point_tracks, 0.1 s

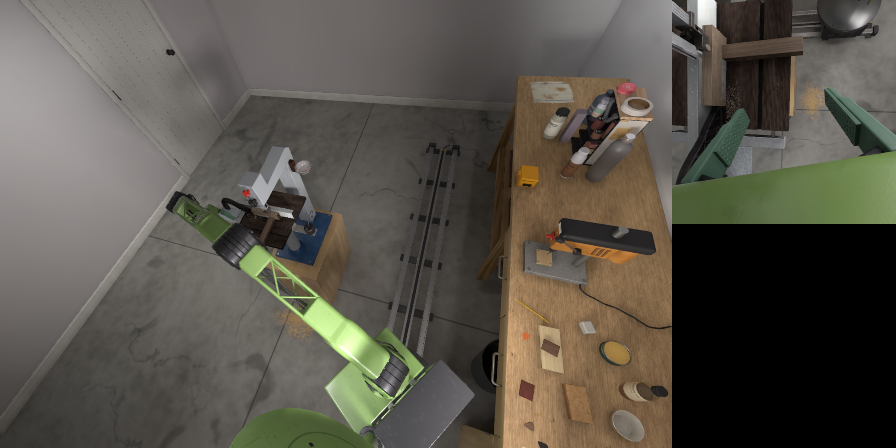R -519 19 1367, 65 44 62, -8 85 -51, 103. Base. Camera 2181, -16 -52 -84
0: (205.7, 215.8, 1.292)
1: (232.1, 216.3, 1.398)
2: (225.2, 238.0, 1.335)
base: (0.000, 0.000, 0.000)

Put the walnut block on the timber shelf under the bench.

0: (206.3, 215.1, 1.294)
1: (232.6, 215.6, 1.401)
2: (225.6, 237.3, 1.338)
